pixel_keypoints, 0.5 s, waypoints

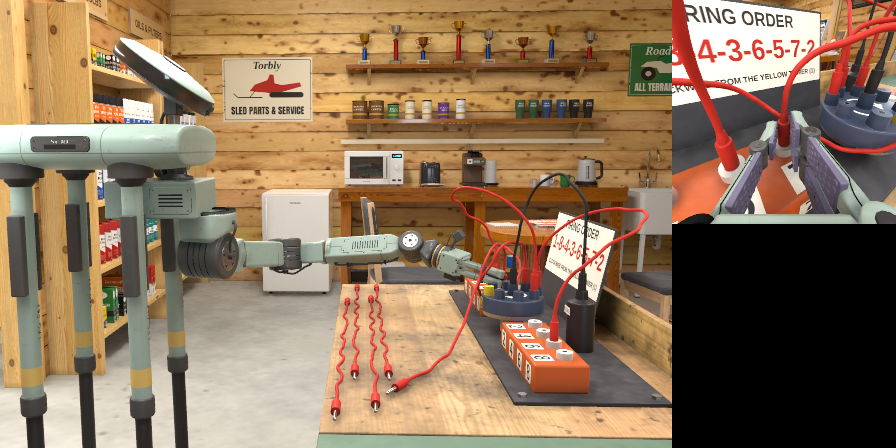R 411 134 1633, 82 29 -49, -53 11 -84, 15. Base. Camera 432, 0 -99 -12

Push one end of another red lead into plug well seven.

R617553500661575496658578504 B500500500
